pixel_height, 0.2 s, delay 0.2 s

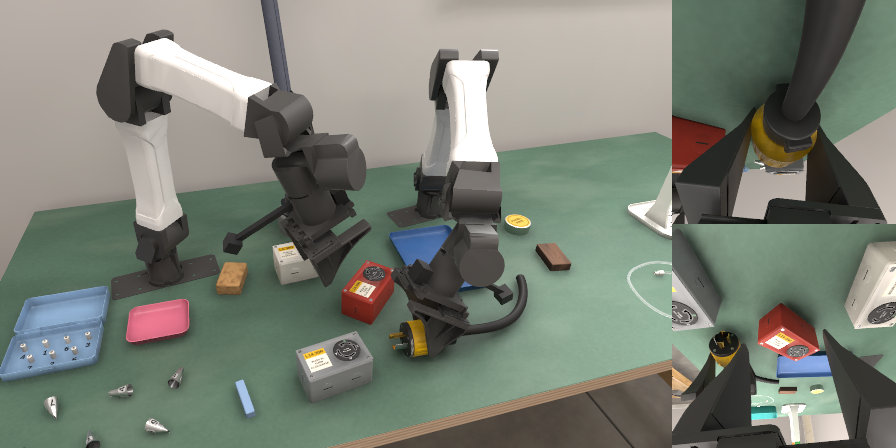R -36 475 594, 32 93 16, -47 2 88, 75. L 145 573 531, -49 85 -21, 19 -14 -97, 55. Camera 594, 0 55 83, 100 1 0

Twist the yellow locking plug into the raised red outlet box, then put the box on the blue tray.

R314266119500500500500 L429335026502500495490
